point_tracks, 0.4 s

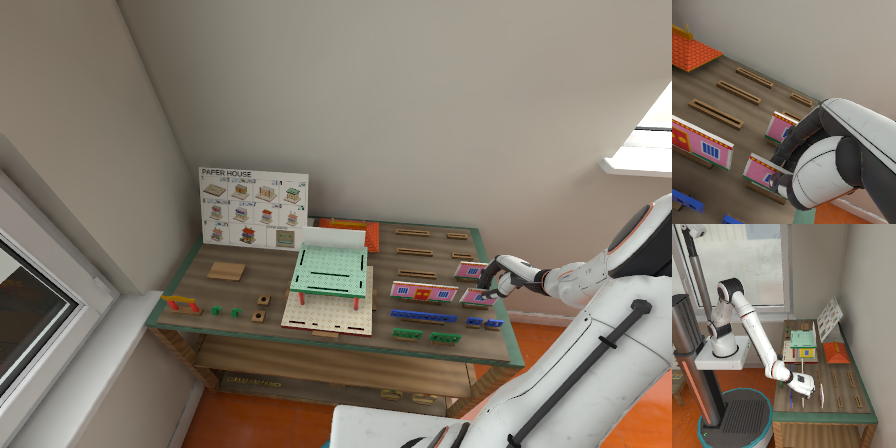R 463 208 889, -25 67 70, 10 -70 71, 1, tips 22 54 176, 33 76 177, 9 76 178, -14 57 83, -30 57 75. Base. Camera 1615, 0 -72 -70
0: (510.1, 268.3, 0.805)
1: (484.9, 292.9, 0.881)
2: (483.1, 287.1, 0.896)
3: (0.022, 0.054, 0.176)
4: (0.033, 0.076, 0.177)
5: (0.009, 0.076, 0.178)
6: (-0.014, 0.057, 0.083)
7: (-0.030, 0.057, 0.075)
base: (0.000, 0.000, 0.000)

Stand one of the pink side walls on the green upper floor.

0: (512.8, 249.9, 0.778)
1: (486.3, 276.9, 0.854)
2: (485.0, 271.6, 0.868)
3: (0.024, 0.070, 0.170)
4: (0.031, 0.068, 0.175)
5: (0.008, 0.067, 0.173)
6: (-0.015, 0.059, 0.081)
7: (-0.030, 0.058, 0.073)
